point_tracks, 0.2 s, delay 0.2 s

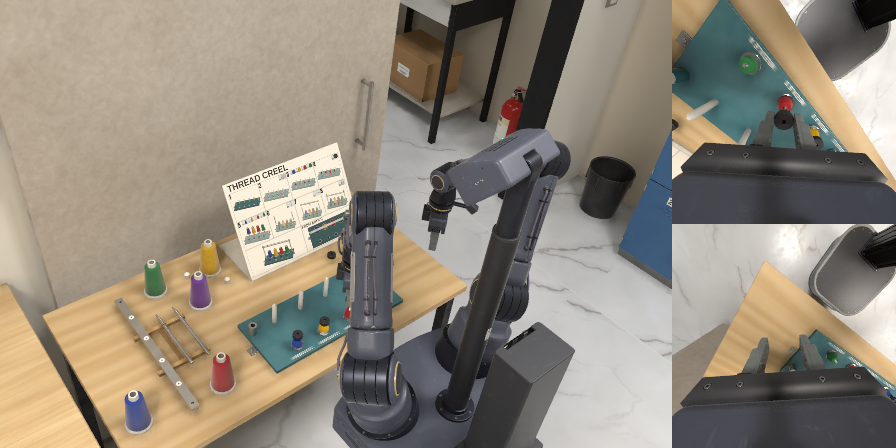R 280 47 1928, -6 76 64, -20 62 -76, 44. L 41 203 1851, -7 76 64, -12 64 -76, 27. Base. Camera 1436, 7 -76 -64
0: (439.3, 206.7, 1.851)
1: (433.5, 232.3, 1.953)
2: (431.5, 246.4, 1.904)
10: (353.5, 265.4, 1.773)
11: (349.0, 302.9, 1.833)
12: (350.7, 290.7, 1.868)
base: (0.000, 0.000, 0.000)

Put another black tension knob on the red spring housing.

0: (439.2, 206.7, 1.851)
1: (433.4, 232.3, 1.953)
2: (431.4, 246.4, 1.904)
10: (353.4, 269.2, 1.780)
11: (349.4, 304.8, 1.845)
12: (350.6, 296.4, 1.869)
